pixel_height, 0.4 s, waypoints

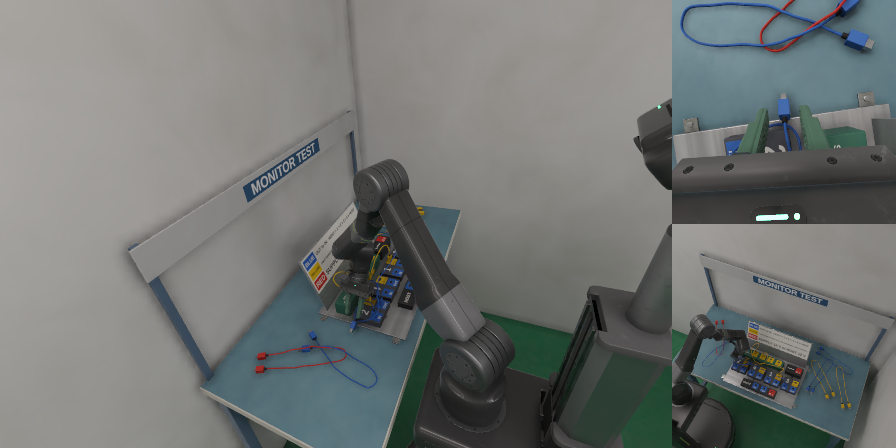R -49 846 773, -23 89 -38, -86 0 51, 35. Base. Camera 920, -7 52 85, 99 13 0

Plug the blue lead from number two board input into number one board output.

R353312071500500500488 B500500500
